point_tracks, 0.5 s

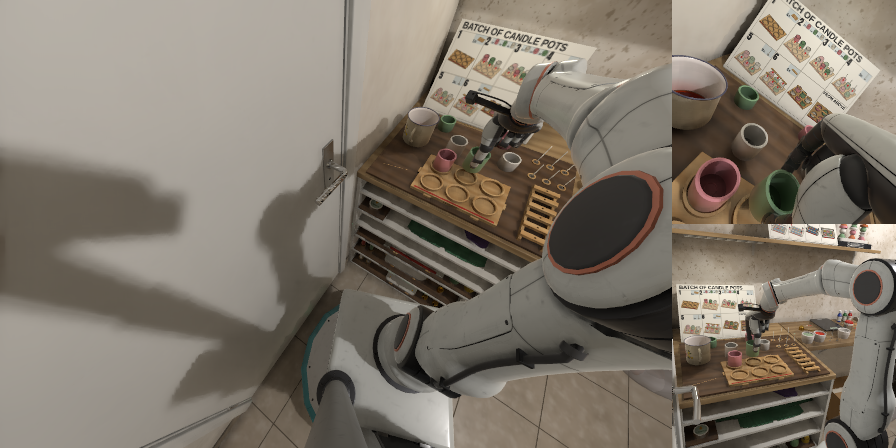R 431 -209 674, 1 50 87, 57 -72 41, 32, tips 21 30 177, 22 103 178, 9 64 89, -14 61 80, -31 60 72. Camera 578, 0 -51 -86
0: (504.1, 117.4, 0.570)
1: (475.7, 158.9, 0.663)
2: (480.9, 148.7, 0.685)
3: (0.021, 0.030, 0.177)
4: (0.022, 0.103, 0.178)
5: (0.009, 0.064, 0.089)
6: (-0.014, 0.061, 0.080)
7: (-0.031, 0.060, 0.072)

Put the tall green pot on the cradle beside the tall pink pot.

0: (499.7, 125.5, 0.577)
1: (472.9, 164.2, 0.672)
2: (476.5, 157.0, 0.688)
3: (0.022, 0.043, 0.175)
4: (0.022, 0.091, 0.176)
5: (0.009, 0.064, 0.090)
6: (-0.014, 0.061, 0.079)
7: (-0.030, 0.059, 0.073)
